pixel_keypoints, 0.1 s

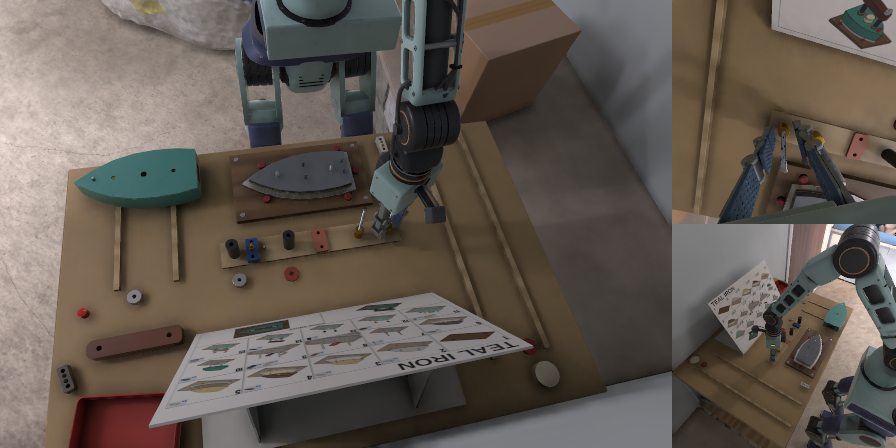R 99 -2 806, -7 46 89, -75 57 -35, 32. Base. Camera 747, 7 -45 -89

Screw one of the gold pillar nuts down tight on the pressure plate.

R564446500557490495545503505 B500500500
